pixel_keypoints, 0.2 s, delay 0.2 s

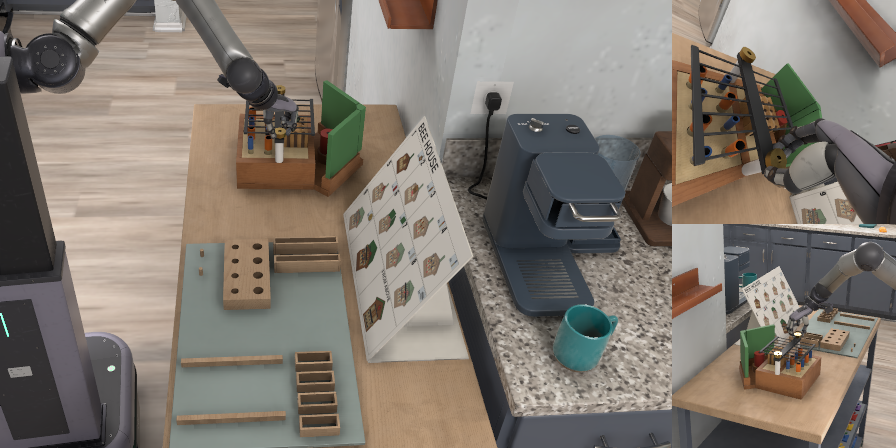R -125 -205 1647, -6 76 65, 79 -37 50, 20, tips 12 23 104, 20 56 105, 5 55 105, -8 34 53. Base. Camera 1897, 6 -76 -65

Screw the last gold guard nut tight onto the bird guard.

R444289500438361504448360496t502520493i499487496m499490496r500500497 B500500500
